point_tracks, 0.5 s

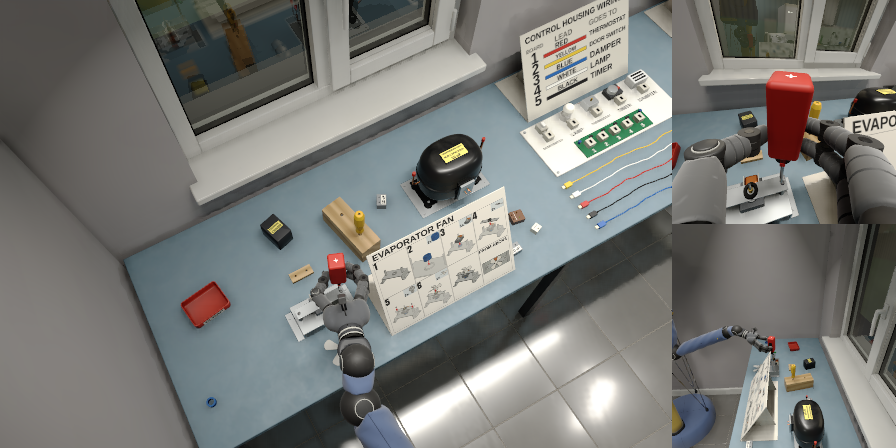R 3 131 1492, -16 -66 74, 98 -20 4, 36, tips 0 -28 176, 15 31 178, -15 30 178. Base. Camera 1642, -4 -44 -89
0: (344.6, 310.8, 1.404)
1: (325.5, 276.7, 1.491)
2: (347.1, 272.3, 1.493)
3: (0.000, -0.028, 0.176)
4: (0.015, 0.031, 0.178)
5: (-0.015, 0.030, 0.178)
base: (0.000, 0.000, 0.000)

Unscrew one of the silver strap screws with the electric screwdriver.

0: (346.4, 309.3, 1.409)
1: (330.0, 274.4, 1.495)
2: (345.7, 271.2, 1.497)
3: (0.000, 0.001, 0.164)
4: (0.015, 0.006, 0.170)
5: (-0.015, 0.006, 0.170)
base: (0.000, 0.000, 0.001)
